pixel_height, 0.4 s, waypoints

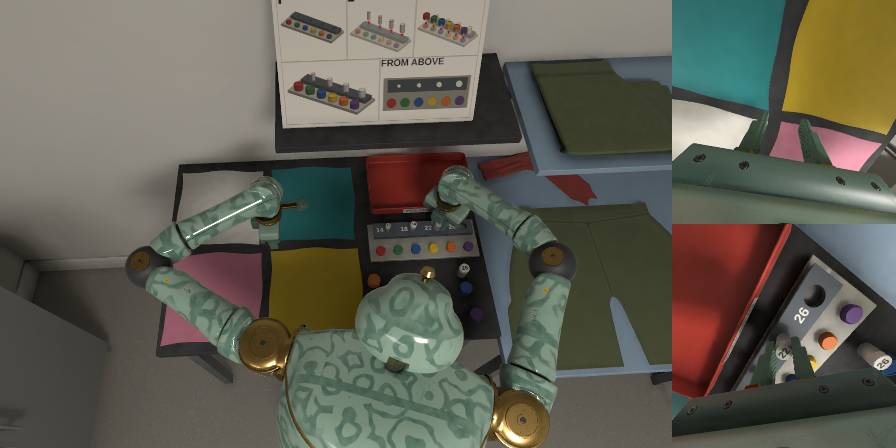R 296 1145 600, 1 100 1, 75 0 -67, 21. L -160 1100 535, 0 100 0, 5 0 -100, 43. Base. Camera 1197, 0 89 46, 100 0 0

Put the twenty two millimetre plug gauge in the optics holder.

R437223044499501501479 L273235096500499500500 B500500500
